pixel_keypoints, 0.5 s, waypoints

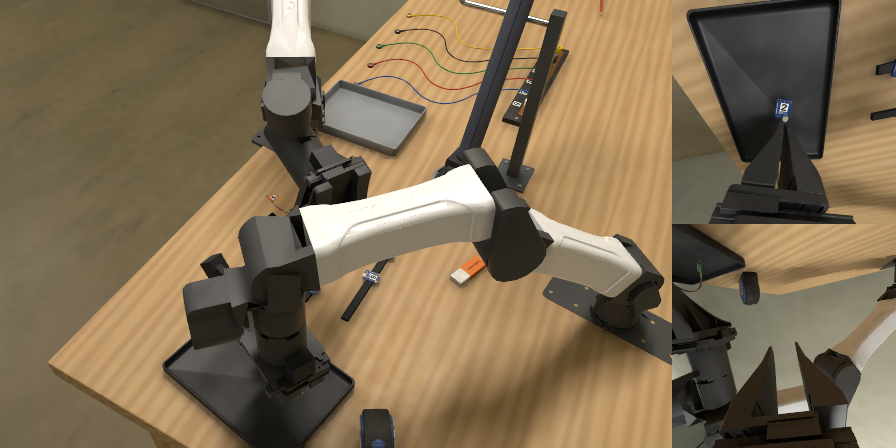R 21 42 780, 52 78 -33, 82 -37 43, 29. L -87 174 792, -1 69 72, 83 -40 40, 4. Camera 1544, 0 -68 -73

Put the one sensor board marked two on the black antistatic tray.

R468441500 L425630531439703527427713530
